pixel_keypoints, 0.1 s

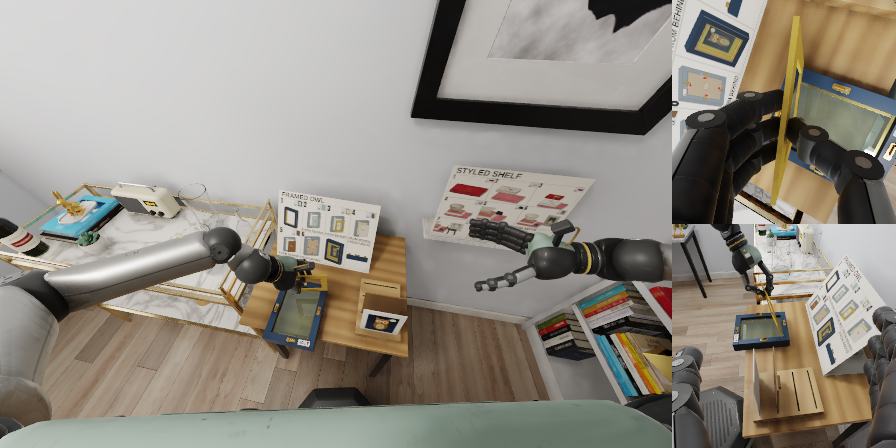R 315 67 493, -90 2 44, 27 -77 58, 126, tips 0 -75 145, 23 74 147, 0 74 147, -23 74 147. L -107 165 699, 32 32 89, 8 93 -36, 0, tips 0 9 144, 23 -7 146, 0 -7 147, -23 -7 146. Base. Camera 843, 0 -66 -75

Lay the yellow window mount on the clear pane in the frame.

R714548501646590501639505501 L435573509457584508457574508t500476486i500514494m500515493r500513494 B500500500
